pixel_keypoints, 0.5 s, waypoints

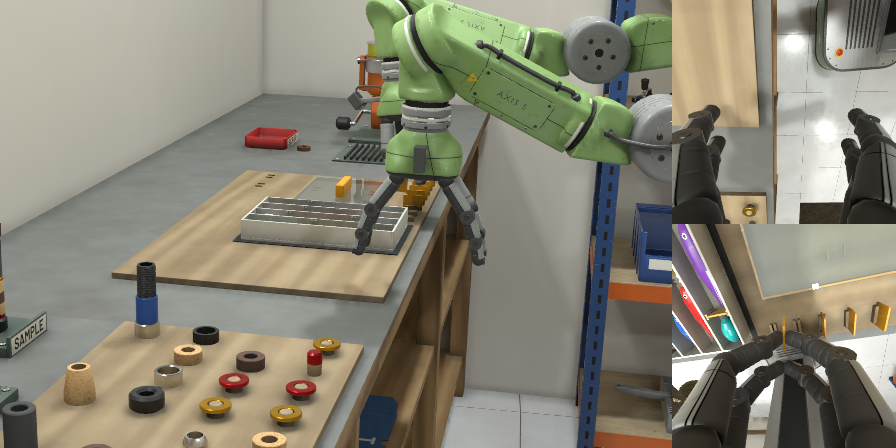R 114 -75 1748, 9 99 13, 39 -16 91, 0, tips 19 -6 146, 18 7 146, -18 6 147, -18 -6 147. L 105 27 1397, -3 96 27, 98 8 -19, 126, tips 18 74 147, 18 -74 147, -18 -74 146, -18 74 147. Base. Camera 1262, 3 -96 -26

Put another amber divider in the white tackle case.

R545322492516430482529437479t500506497i500491496m500490496r500510496 L587391500641538500525523500t500500500i500500500m500500501r500499500 B500500500
